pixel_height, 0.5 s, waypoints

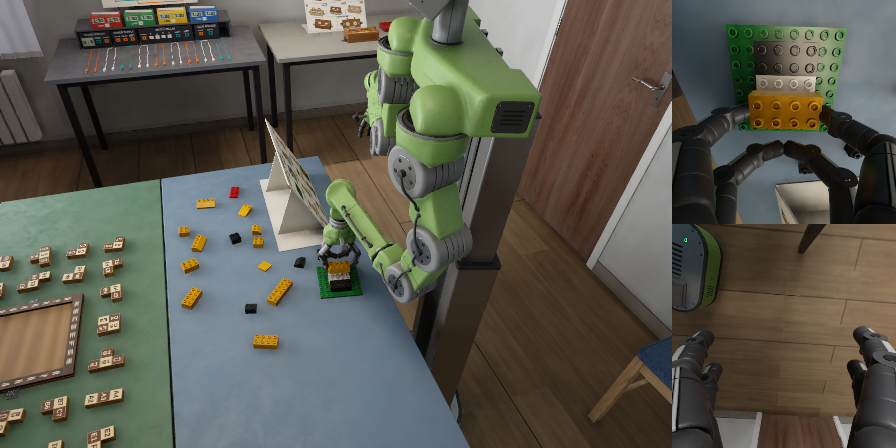R 167 954 1621, 0 100 0, -39 0 92, 126, tips 18 -74 147, 18 74 147, -18 74 147, -18 -74 147. L 31 1014 1020, 0 100 0, -99 0 -13, 57, tips 19 37 146, 18 -36 146, -18 -6 139, -18 7 140. Base. Camera 1074, 2 65 76, 100 -2 0

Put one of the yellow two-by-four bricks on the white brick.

R372142121i500500500m500500500r500500500 L338265048500499500486t500476494i500536489m500503499r500497499 B500500500
